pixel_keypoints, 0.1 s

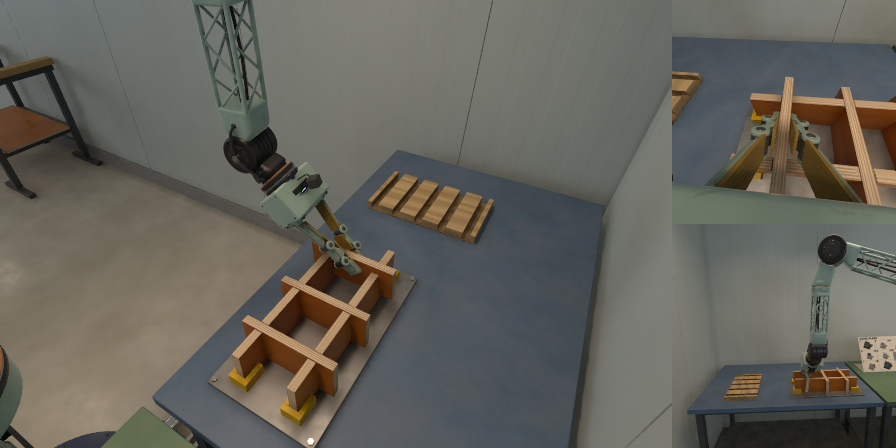R 41 85 915, 65 73 21, -51 63 -59, 17. Base. Camera 743, -1 -78 -63

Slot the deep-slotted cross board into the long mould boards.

R484498511520552503514564508 B500500500
